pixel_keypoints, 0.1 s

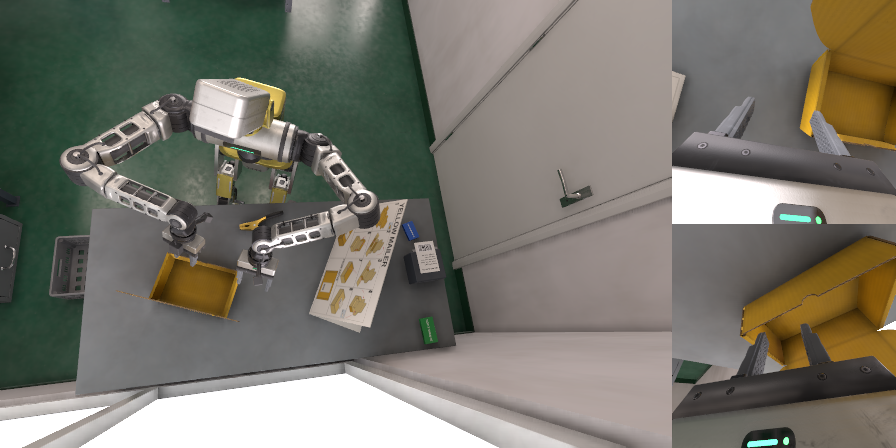R -468 105 1103, -27 62 74, 89 46 -6, 46. L -259 186 1113, -28 69 67, -95 -29 -11, 78. Base. Camera 1268, 19 -29 -94

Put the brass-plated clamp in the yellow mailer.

R366501524360522530376541524 L424550503404578503434591503 B500500500
